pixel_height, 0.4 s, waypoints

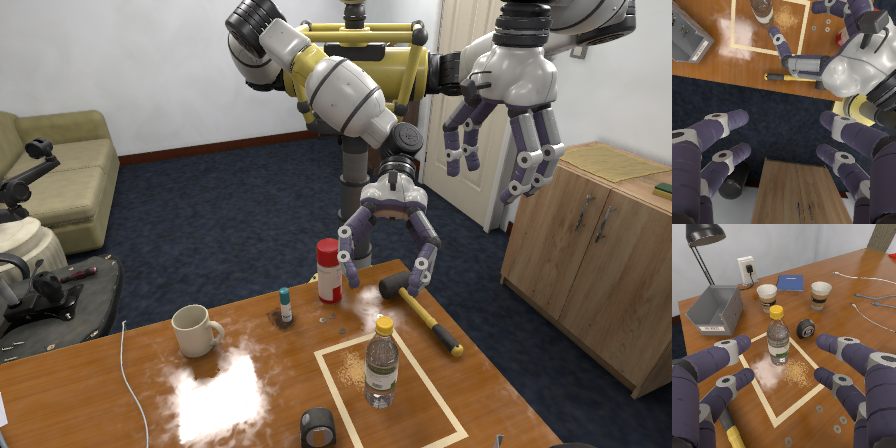R 90 515 617, -18 53 -83, -98 0 21, 100, tips 29 -63 234, 29 63 234, -29 62 234, -29 -63 234. L 299 326 698, 0 100 0, -50 0 87, 110, tips 29 68 234, 29 -68 235, -29 -68 235, -29 68 235. Camera 721, -1 53 85, 100 1 0

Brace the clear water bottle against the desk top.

R389306149470486504501t500500500i500500500m500500500r500500500 L475182388499553501501t500501501i500499500m500499500r500501500
